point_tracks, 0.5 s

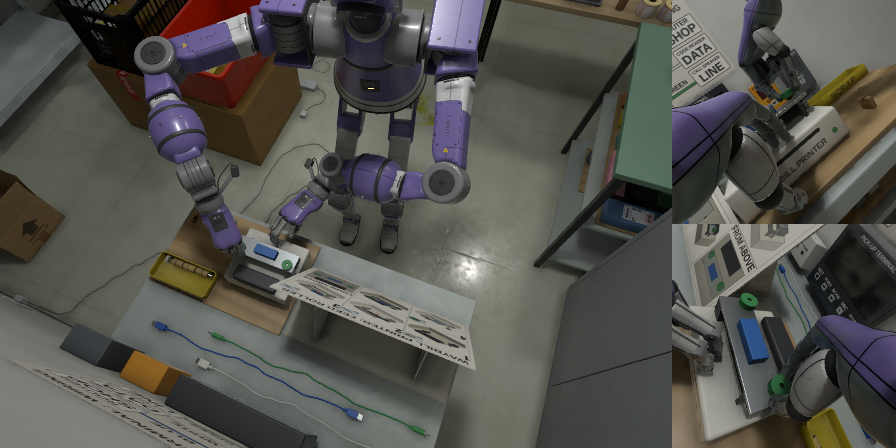R -244 55 1085, 6 44 90, 39 82 -43, 10, tips 15 30 124, 15 66 125, 7 43 65, -10 42 58. L -136 27 1156, -31 73 61, 62 -33 71, 60, tips 15 -10 124, 24 -85 125, 6 -85 125, -10 -40 66. Base. Camera 1086, -6 -45 -89
0: (224.6, 223.9, 0.977)
1: (236.7, 239.7, 1.091)
2: (240.2, 249.6, 1.079)
3: (0.015, 0.030, 0.124)
4: (0.015, 0.066, 0.125)
5: (0.007, 0.043, 0.065)
6: (-0.010, 0.042, 0.058)
10: (295.7, 198.7, 1.083)
11: (294.7, 227.9, 1.184)
12: (273.9, 238.3, 1.127)
13: (0.015, -0.010, 0.124)
14: (0.024, -0.085, 0.125)
15: (0.006, -0.085, 0.125)
16: (-0.010, -0.040, 0.066)
base: (0.000, 0.000, 0.000)

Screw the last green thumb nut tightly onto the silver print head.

0: (224.2, 223.8, 0.977)
1: (240.4, 241.6, 1.088)
2: (236.3, 248.2, 1.081)
3: (0.016, 0.040, 0.121)
4: (0.016, 0.055, 0.122)
5: (0.007, 0.044, 0.063)
6: (-0.010, 0.043, 0.056)
10: (295.7, 198.7, 1.083)
11: (294.7, 228.0, 1.184)
12: (274.0, 238.3, 1.127)
